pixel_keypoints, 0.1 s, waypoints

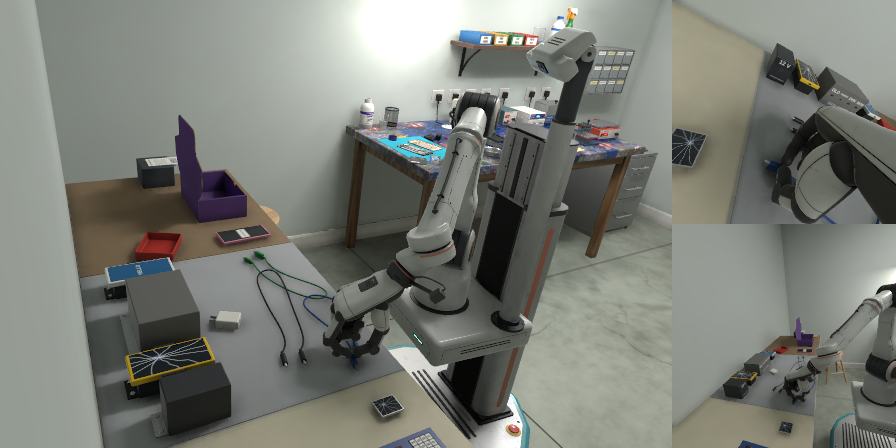R 37 280 1076, -10 92 37, -98 -4 -17, 0, tips 25 58 154, 26 82 156, 9 61 97, -14 57 87, -30 57 79. Base. Camera 727, 8 -90 -44

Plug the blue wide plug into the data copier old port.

R517627499515700499506700499t502512494i502490496m500501496r499501496l500501496 B500500500
